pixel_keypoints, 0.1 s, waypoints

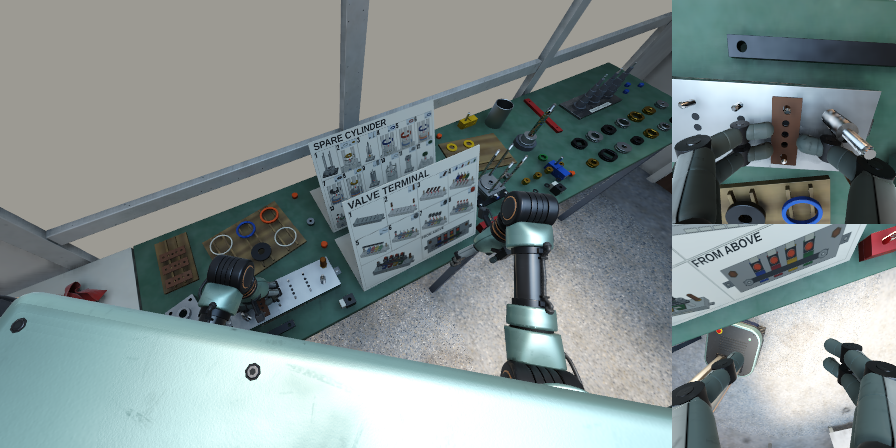R 365 92 717, 0 51 86, 98 -17 10, 88, tips 0 -53 146, 12 52 147, -12 52 147. L -208 218 751, 1 50 87, -89 40 -22, 22, tips 0 21 129, 12 -18 131, -12 -18 131. Base. Camera 788, 0 -51 -86

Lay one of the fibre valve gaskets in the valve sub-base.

R659519500615556500656545500t500500500i500500500m500500500 L413596501416622499433609501t500503500i500498500m500498500 B500500500
